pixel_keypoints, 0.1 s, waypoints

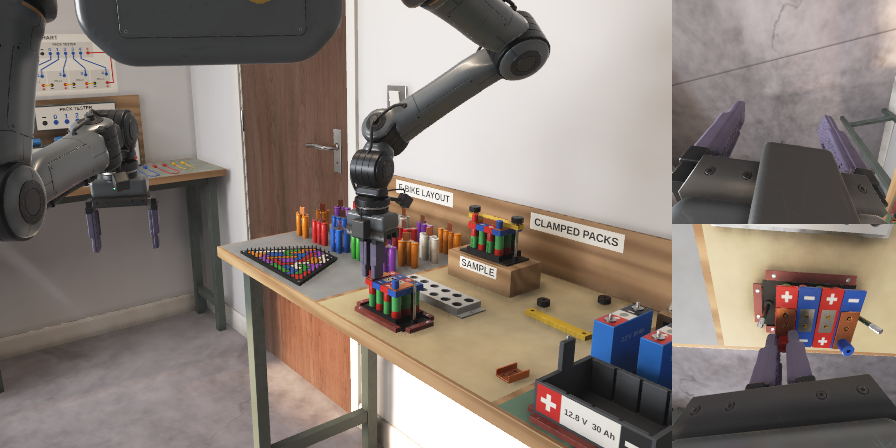R 74 93 1266, 2 96 27, 75 16 -65, 13. L -388 34 1166, 2 96 27, 98 -7 17, 94. Base. Camera 523, -2 -96 -27

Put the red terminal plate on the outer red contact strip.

R535482500527564502544571497 L284431500 B500500500
